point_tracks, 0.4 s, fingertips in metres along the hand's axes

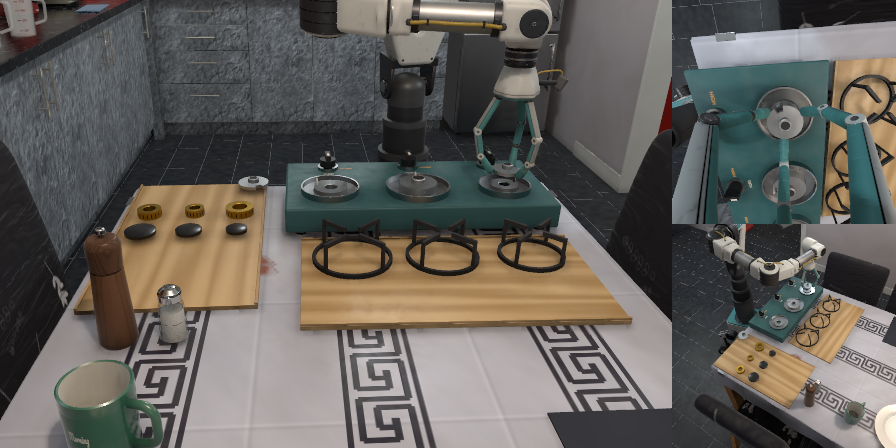R 341 -112 1251, 0 90 43, -51 37 -77, 51, tips 0 -30 199, 28 17 199, -28 16 199. Base. Camera 549, 1 -90 -44
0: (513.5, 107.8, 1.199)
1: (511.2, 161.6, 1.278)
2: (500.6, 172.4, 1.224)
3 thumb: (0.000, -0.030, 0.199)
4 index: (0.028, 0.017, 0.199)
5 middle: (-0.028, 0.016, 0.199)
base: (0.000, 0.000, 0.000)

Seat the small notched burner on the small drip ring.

0: (512.6, 107.9, 1.200)
1: (509.4, 162.7, 1.274)
2: (500.9, 171.3, 1.230)
3 thumb: (0.000, -0.019, 0.197)
4 index: (0.010, 0.007, 0.194)
5 middle: (-0.010, 0.007, 0.194)
